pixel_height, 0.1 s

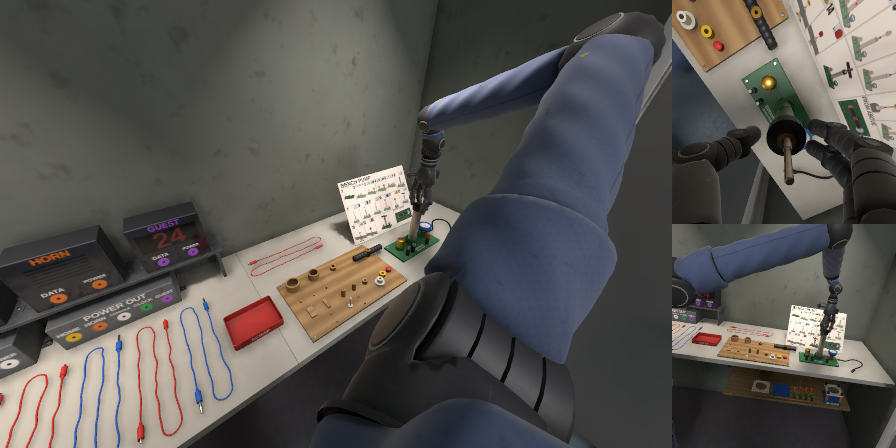R 354 496 893, 0 100 1, -5 -1 100, 60, tips 0 -42 176, 15 41 178, -15 40 178. Base. Head -57 33. Camera 700, 0 55 83, 100 0 0

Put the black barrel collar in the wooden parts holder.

R419204204501550500501t500499500i500501500m500501500 B500500500
